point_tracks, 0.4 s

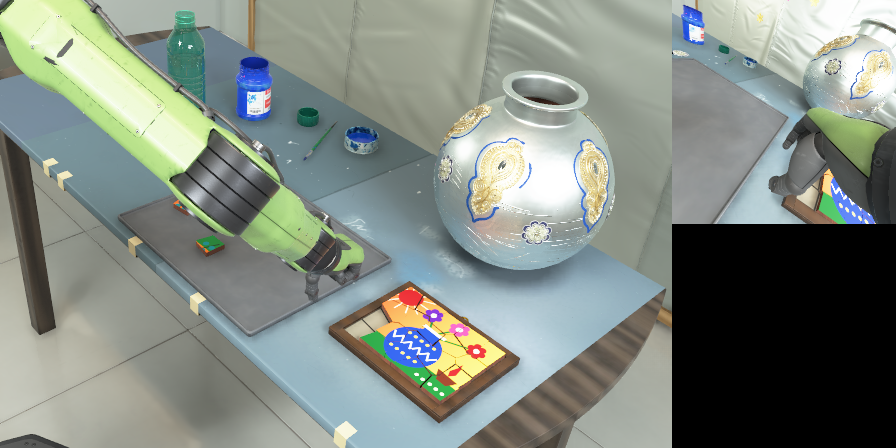R -15 98 1351, -14 68 72, 64 -49 59, 30, tips 15 15 124, 15 78 125, 6 44 74, -10 40 66. Base. Camera 932, 8 -81 -58
0: (336.0, 233.3, 1.265)
1: (315.3, 291.2, 1.336)
2: (335.5, 274.8, 1.366)
3: (0.015, 0.015, 0.124)
4: (0.015, 0.078, 0.125)
5: (0.006, 0.044, 0.074)
6: (-0.010, 0.040, 0.066)
base: (0.000, 0.000, 0.000)

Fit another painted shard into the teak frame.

0: (288.9, 213.2, 1.314)
1: (271.6, 261.7, 1.400)
2: (294.6, 247.2, 1.423)
